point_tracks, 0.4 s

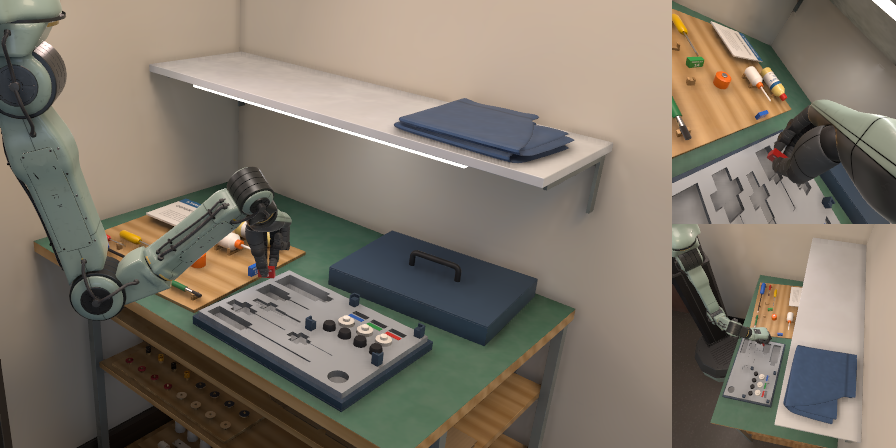R -149 88 1574, 2 89 45, 18 -45 88, 8, tips 20 42 148, 30 69 149, 8 68 149, -14 51 68. Base. Camera 1625, 6 -91 -40
0: (261.1, 213.5, 1.521)
1: (263.3, 267.3, 1.562)
2: (266.6, 260.9, 1.587)
3: (0.020, 0.042, 0.148)
4: (0.030, 0.069, 0.149)
5: (0.008, 0.068, 0.149)
6: (-0.014, 0.051, 0.068)
base: (0.000, 0.000, 0.000)

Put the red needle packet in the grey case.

0: (301.1, 224.6, 1.484)
1: (305.7, 278.1, 1.530)
2: (309.2, 273.2, 1.547)
3: (0.021, 0.050, 0.146)
4: (0.030, 0.065, 0.148)
5: (0.008, 0.064, 0.148)
